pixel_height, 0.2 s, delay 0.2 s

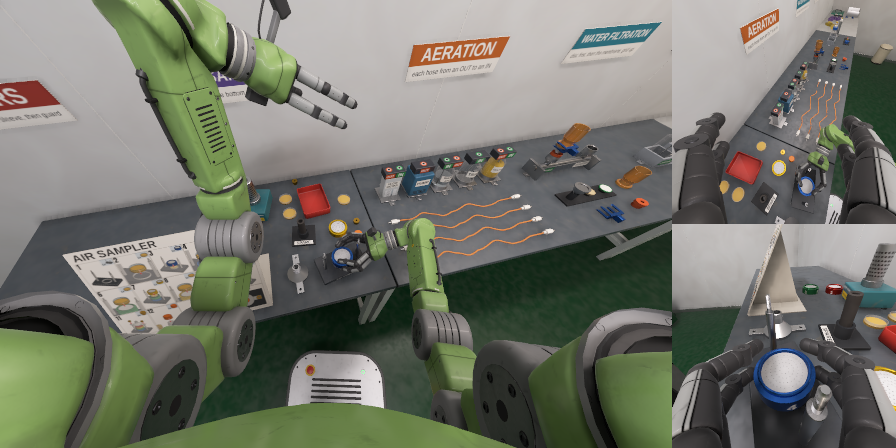R 19 665 343, -93 36 -12, -13 0 99, 39, tips 18 -30 146, 18 25 145, -18 42 146, -18 -41 146. L -29 210 442, 65 57 49, 60 0 -80, 126, tips 18 74 147, 18 -74 147, -18 -74 147, -18 74 147. Base. Camera 740, 0 82 57, 100 0 0

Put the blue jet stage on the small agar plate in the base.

R340255061500500500500t500500500i500500500m500492499r500508499 L320096530t500500500i500500500m500500500r500500500 B500500500
